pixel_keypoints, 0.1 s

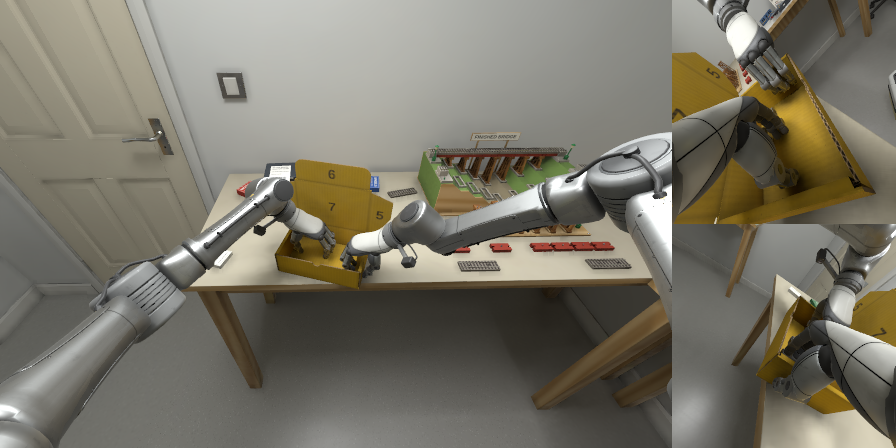R 62 130 757, -6 74 67, -96 -24 18, 17, tips 16 36 133, 25 69 135, 7 70 134, -11 70 131. L -69 82 832, 3 68 73, -99 -7 11, 59, tips 13 -14 134, 25 -89 135, 7 -89 136, -11 -89 132. Base. Camera 1480, 0 -75 -66

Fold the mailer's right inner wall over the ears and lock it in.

R528525504526573505518570501t497535484i498480492m499488495r500495499 L472503508461541507490545507t500502499i501496500m500500500r500500500 B500500500
